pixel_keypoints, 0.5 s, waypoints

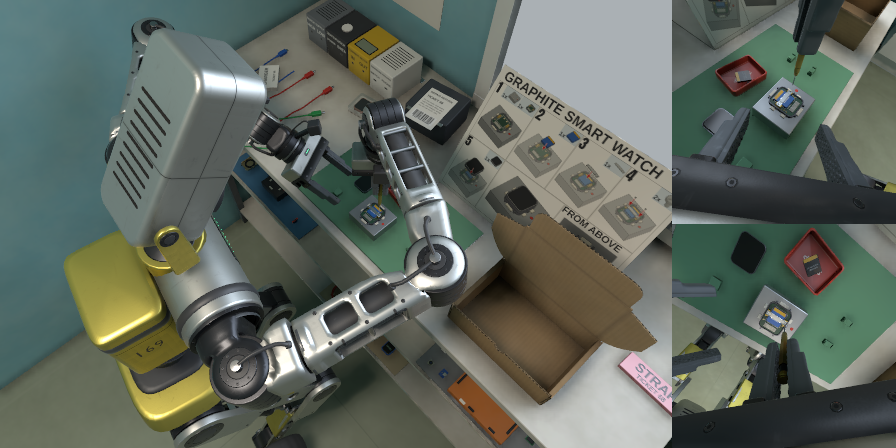R 91 -73 1049, 5 51 86, 100 2 -6, 8. L 10 -84 1106, 76 54 35, -37 81 -45, 70. Base. Camera 1017, -5 -50 -86

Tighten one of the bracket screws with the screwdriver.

R545397510538450509548451510 L460391500496465500511416500
